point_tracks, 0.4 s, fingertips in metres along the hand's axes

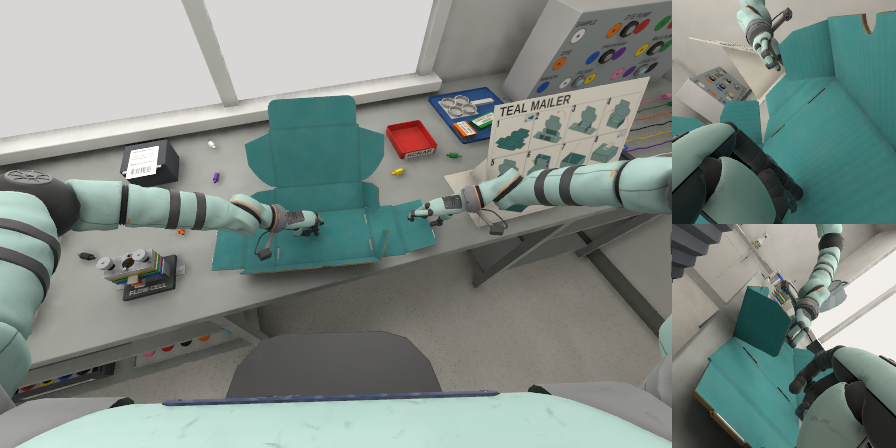R 215 -3 665, -39 43 81, -92 -16 -36, 35, tips 13 6 92, 13 70 92, 5 37 63. L -54 24 680, 27 42 87, -90 44 6, 0, tips 17 -37 68, 14 -41 105, 5 -37 63. Base. Head -1 55. Camera 599, 0 -54 -84
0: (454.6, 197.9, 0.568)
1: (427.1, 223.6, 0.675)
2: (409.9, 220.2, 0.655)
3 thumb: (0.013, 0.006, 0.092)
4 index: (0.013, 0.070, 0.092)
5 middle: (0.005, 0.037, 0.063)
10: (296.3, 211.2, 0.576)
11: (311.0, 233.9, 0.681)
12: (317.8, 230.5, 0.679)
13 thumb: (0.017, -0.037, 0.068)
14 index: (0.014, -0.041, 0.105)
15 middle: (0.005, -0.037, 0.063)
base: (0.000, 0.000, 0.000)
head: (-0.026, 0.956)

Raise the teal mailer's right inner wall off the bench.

0: (439.9, 190.9, 0.545)
1: (419.7, 218.7, 0.653)
2: (402.8, 217.0, 0.642)
3 thumb: (0.013, 0.014, 0.090)
5 middle: (0.005, 0.036, 0.062)
10: (297.0, 214.1, 0.586)
11: (310.8, 236.3, 0.691)
12: (317.5, 233.0, 0.690)
13 thumb: (0.017, -0.038, 0.068)
14 index: (0.013, -0.048, 0.106)
15 middle: (0.005, -0.037, 0.062)
